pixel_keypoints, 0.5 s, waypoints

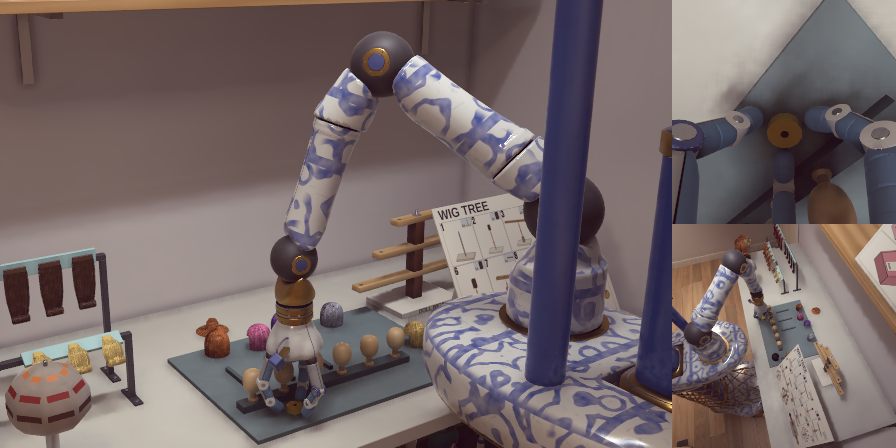R -67 292 1446, -1 95 31, -71 -22 67, 38, tips 0 -27 147, 23 14 147, -23 13 147. Base. Camera 747, 1 -95 -30

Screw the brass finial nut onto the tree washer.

R458668501469775503449759498t500506500i495497500m504498500 B500500500
